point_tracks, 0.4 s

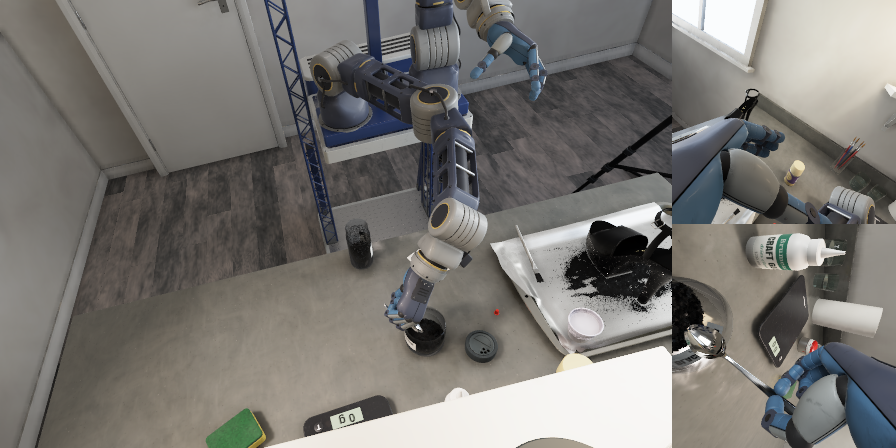R 104 169 805, -52 39 76, -11 85 -51, 0, tips 14 27 91, 16 42 91, 5 38 54, -8 36 48. L 284 -242 716, -41 89 -21, -89 -34 30, 81, tips 13 10 103, 18 -89 104, 3 -89 105, -11 -90 102. Camera 853, -15 -67 -73
0: (434.1, 295.9, 0.714)
1: (390.0, 307.2, 0.810)
2: (389.5, 317.4, 0.800)
3: (0.014, 0.027, 0.091)
4: (0.016, 0.042, 0.091)
5: (0.005, 0.038, 0.054)
6: (-0.008, 0.036, 0.048)
10: (526.4, 23.0, 0.742)
11: (474.4, 72.3, 0.732)
12: (534.9, 86.4, 0.701)
13: (0.013, 0.010, 0.103)
14: (0.018, -0.089, 0.104)
15: (0.003, -0.089, 0.105)
16: (-0.011, -0.090, 0.102)

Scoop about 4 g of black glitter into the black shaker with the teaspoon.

0: (432.9, 307.8, 0.730)
1: (392.7, 314.7, 0.832)
2: (391.9, 324.8, 0.822)
3: (0.015, 0.033, 0.088)
4: (0.017, 0.039, 0.090)
10: (526.2, 23.1, 0.742)
11: (474.3, 72.4, 0.732)
12: (534.8, 86.4, 0.701)
